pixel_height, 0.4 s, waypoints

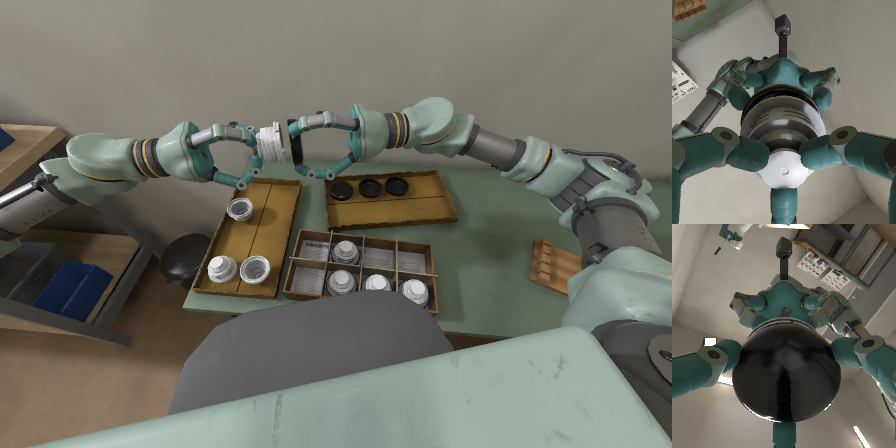R -61 261 357, -98 0 -18, 18 0 -98, 68, tips 0 -40 146, 37 22 146, -37 22 146. L -126 262 346, 98 0 19, -19 0 98, 23, tips 0 20 131, 16 -10 131, -17 -10 131. Base. Camera 592, 0 81 58, 100 0 0

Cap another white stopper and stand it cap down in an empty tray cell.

R294141330500500500485t500535486i454473473m546473473 L264145329500500500485t500486491i482511487m518511486 B500500500
